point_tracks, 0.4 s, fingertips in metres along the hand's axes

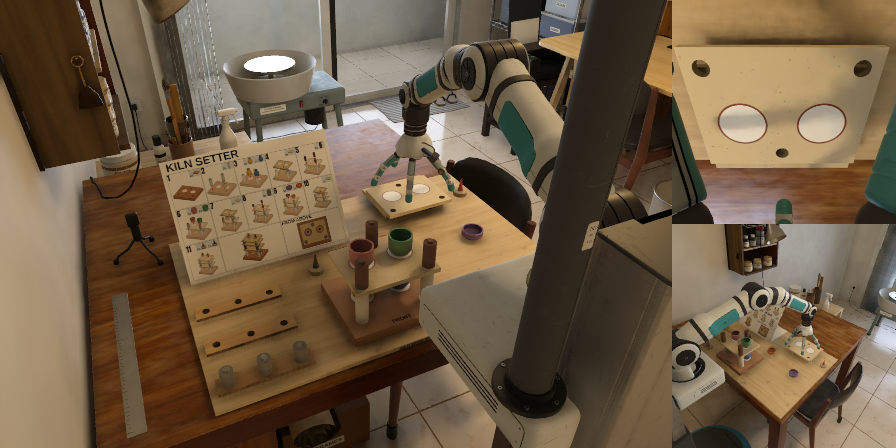R 214 -116 1480, 5 84 54, -86 -24 45, 158, tips 0 -110 134, 104 -34 135, 64 88 135, -64 88 135, -104 -34 135. Base. Camera 860, -4 -82 -57
0: (413.6, 141.5, 1.416)
1: (442.5, 188.3, 1.440)
2: (383.3, 174.9, 1.521)
3 thumb: (0.000, -0.110, 0.134)
4 index: (0.104, -0.034, 0.135)
5 middle: (0.064, 0.088, 0.135)
6 ring: (-0.064, 0.088, 0.135)
7 little: (-0.104, -0.034, 0.135)
base: (0.000, 0.000, 0.000)

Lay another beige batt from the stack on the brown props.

0: (413.7, 141.9, 1.420)
1: (442.4, 188.6, 1.445)
2: (383.5, 174.9, 1.526)
3 thumb: (0.000, -0.117, 0.127)
4 index: (0.112, -0.037, 0.128)
5 middle: (0.070, 0.096, 0.128)
6 ring: (-0.070, 0.096, 0.128)
7 little: (-0.112, -0.037, 0.128)
